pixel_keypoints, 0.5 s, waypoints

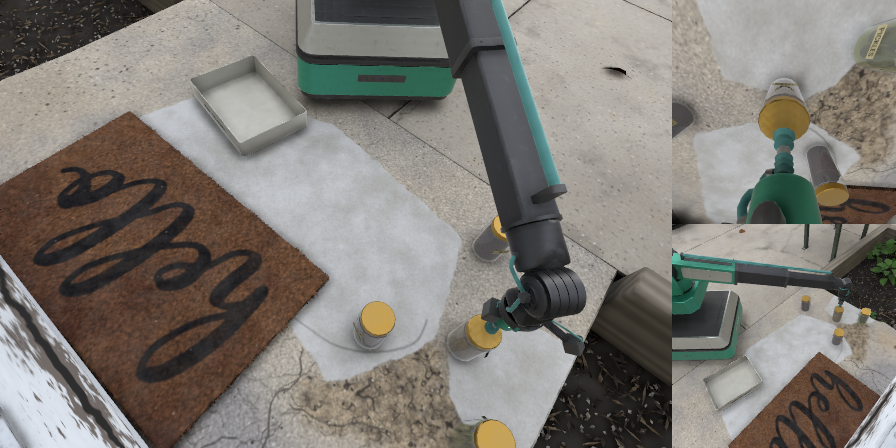R 290 194 687, -7 50 86, -36 80 -49, 0. Camera 813, 7 -50 -86

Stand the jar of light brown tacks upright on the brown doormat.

R678632543
